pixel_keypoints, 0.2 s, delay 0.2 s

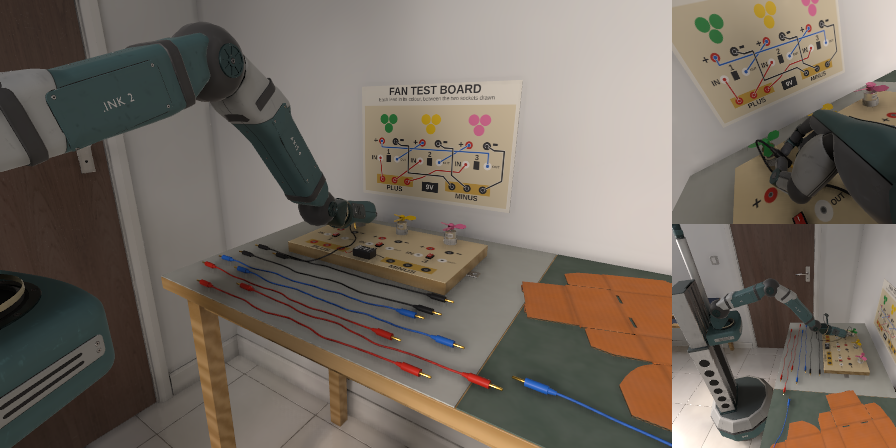R 46 -13 1039, -13 22 97, 98 -8 15, 0, tips 18 36 106, 19 56 108, 6 45 62. Base. Camera 364, -3 -95 -31

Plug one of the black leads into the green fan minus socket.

Rt500505498i501493496m500500500 B500500500
